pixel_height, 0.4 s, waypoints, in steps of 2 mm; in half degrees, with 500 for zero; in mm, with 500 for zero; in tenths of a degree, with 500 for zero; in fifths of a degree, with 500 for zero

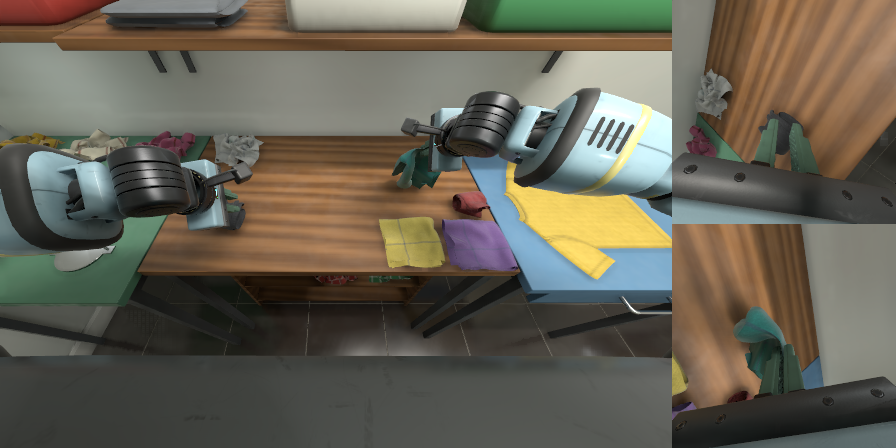R 215 332 454, 0 71 70, 0 -70 71, 2. L -224 365 317, 0 82 57, 16 56 -81, 16. Base. Head 0 54. Camera 1271, 0 81 58, 100 0 0

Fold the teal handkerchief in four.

R426143476502500500498 L231202453
